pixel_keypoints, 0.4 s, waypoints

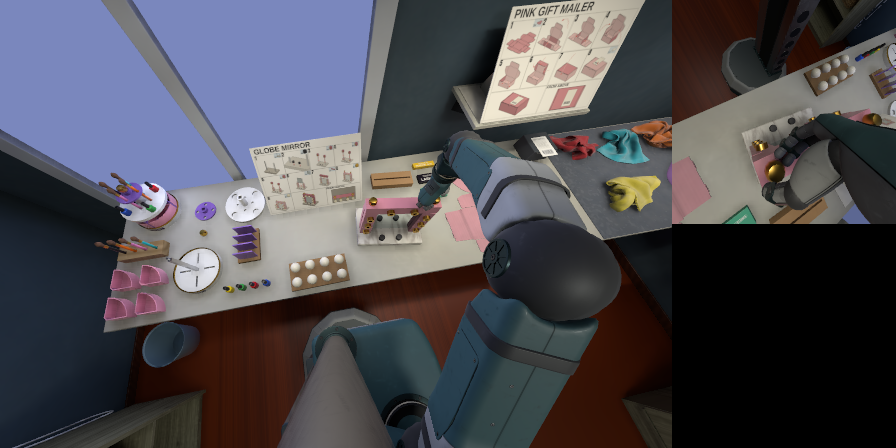R 322 -81 719, 53 4 85, -70 59 41, 33, tips 15 23 124, 24 71 125, 6 71 125. Base. Head 80 67. Camera 913, 0 -39 -92

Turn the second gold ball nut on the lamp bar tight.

R607468482604449505594476499t500500500i500500500 B500500500 E500500
